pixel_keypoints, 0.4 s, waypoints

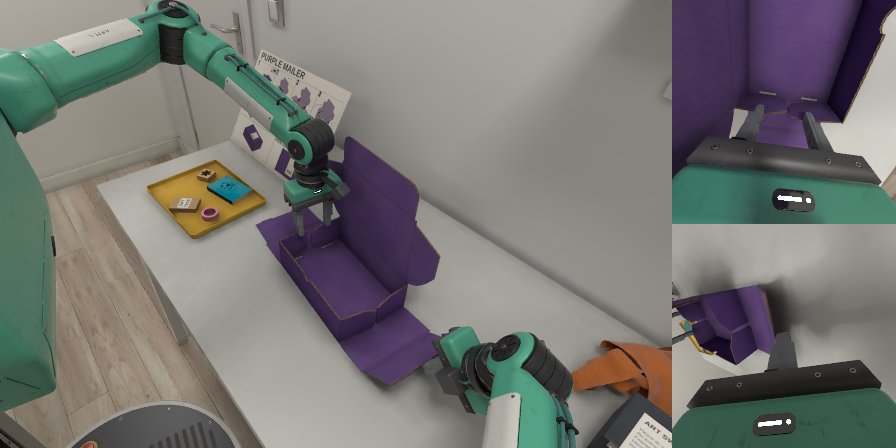R 159 237 654, -33 30 90, 43 89 -14, 0. L -50 1 883, -1 75 66, -86 33 -39, 58. Base. Camera 660, 2 -76 -65

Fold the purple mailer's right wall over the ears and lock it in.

R626673517576655514580671517 L475440512459515508493496511 B500500500
